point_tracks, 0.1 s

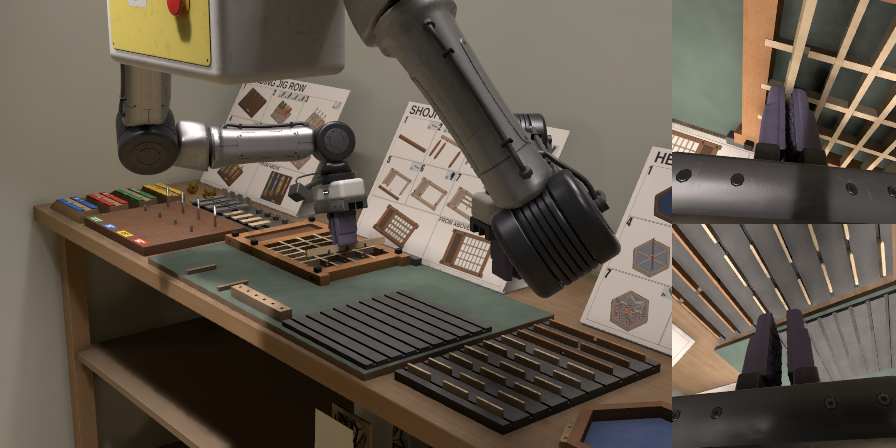R 232 59 1363, 1 96 28, -93 11 -35, 9. L 16 26 1817, 13 99 4, -56 4 83, 4. Base. Camera 581, -1 -96 -27
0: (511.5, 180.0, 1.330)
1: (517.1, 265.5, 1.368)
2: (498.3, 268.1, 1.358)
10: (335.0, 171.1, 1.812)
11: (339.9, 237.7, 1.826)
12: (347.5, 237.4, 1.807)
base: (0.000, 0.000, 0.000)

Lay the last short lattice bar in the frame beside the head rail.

0: (511.5, 180.0, 1.330)
1: (517.3, 265.6, 1.368)
2: (498.1, 268.2, 1.358)
10: (334.7, 173.3, 1.817)
11: (340.5, 239.8, 1.830)
12: (346.9, 239.4, 1.813)
